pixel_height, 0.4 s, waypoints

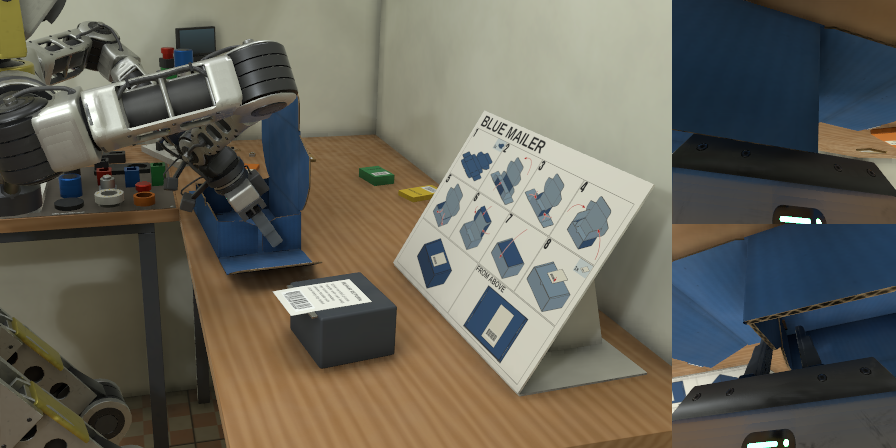R -104 490 1252, 52 84 18, -32 0 95, 32. L -177 501 1464, 58 79 20, -33 0 94, 2. Base. Camera 527, 1 35 94, 100 -2 0

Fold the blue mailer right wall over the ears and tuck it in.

R267214074493500519497 L242202022499500500498
